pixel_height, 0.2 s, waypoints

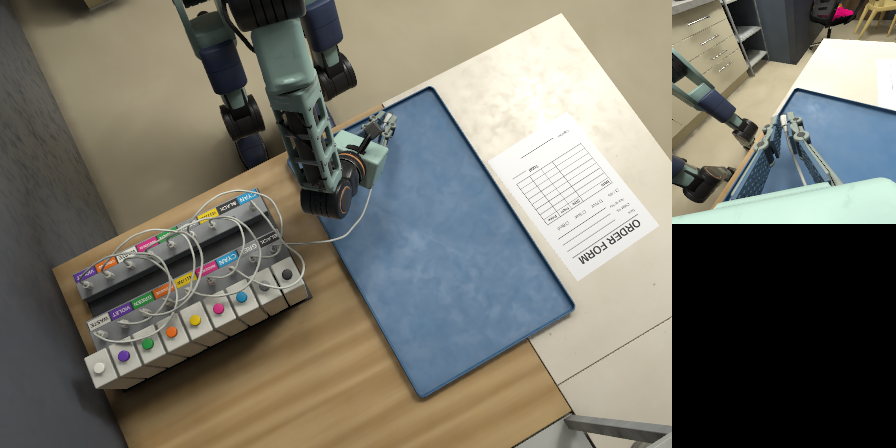R 99 1082 501, 40 56 73, 90 -9 -43, 12. Base. Camera 1160, 0 96 26, 100 0 0

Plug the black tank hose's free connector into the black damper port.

R370119100482493499489 B500500500
